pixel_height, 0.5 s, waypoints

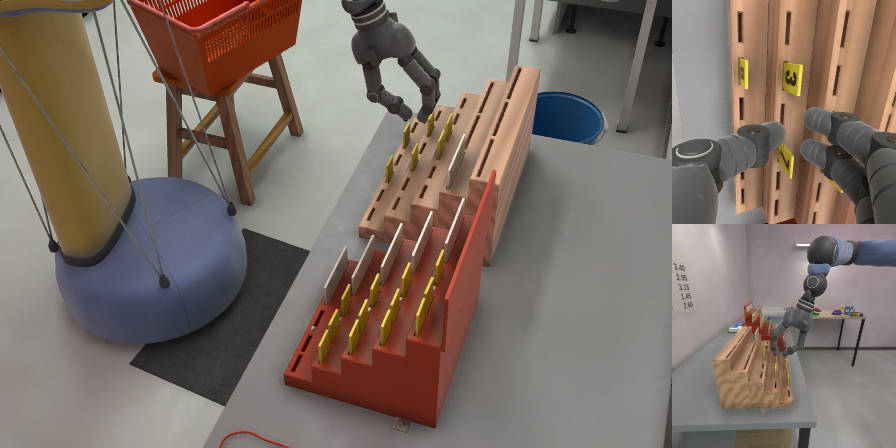R 92 913 1247, 35 93 -13, 87 -38 -32, 14, tips 0 -10 175, 15 27 179, -15 26 178. Base. Camera 1054, -3 69 72, 100 4 0

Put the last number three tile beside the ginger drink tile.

R425110110500500500500t500500500i500500501m500500500 B500500500
